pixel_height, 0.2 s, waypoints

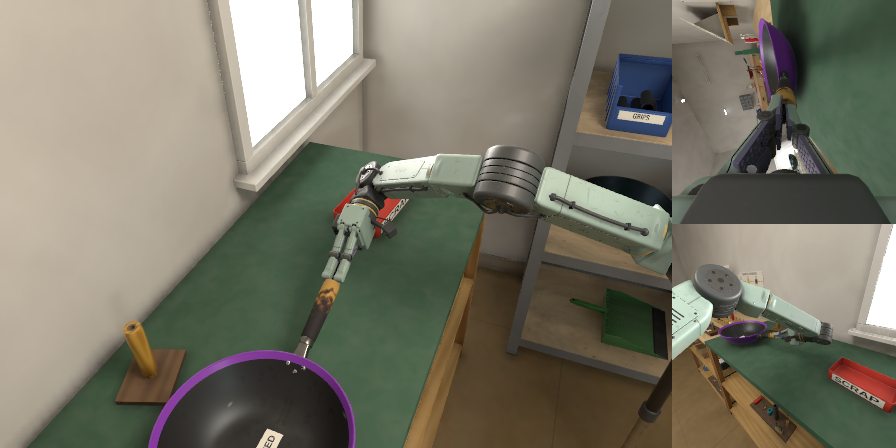R -30 717 751, -37 29 -88, 21 95 23, 4. Base. Camera 845, -3 62 79, 100 4 0

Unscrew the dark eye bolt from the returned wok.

R335274127522482552497 B500500500
